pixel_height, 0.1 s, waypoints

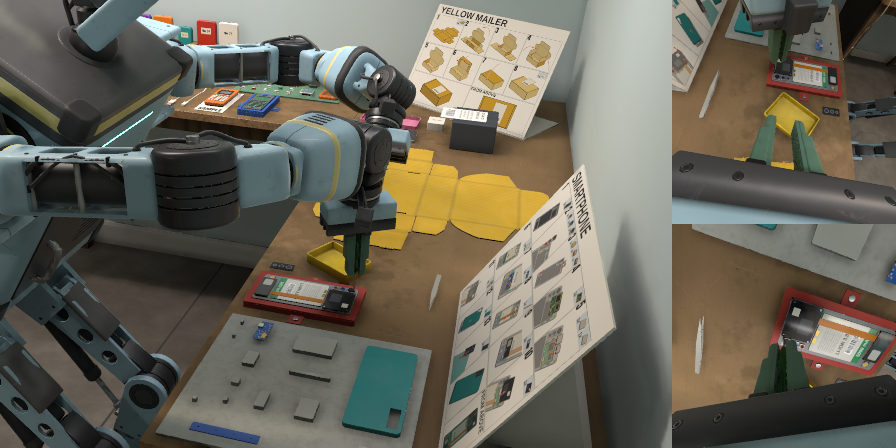R 57 604 973, 1 100 -1, -96 1 -28, 8. L 77 549 1136, -21 70 -69, -95 0 30, 20. Base. Camera 676, 2 48 88, 100 -4 0

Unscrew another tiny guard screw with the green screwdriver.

R354266070500414500492 L365191128500500501500 B500500500
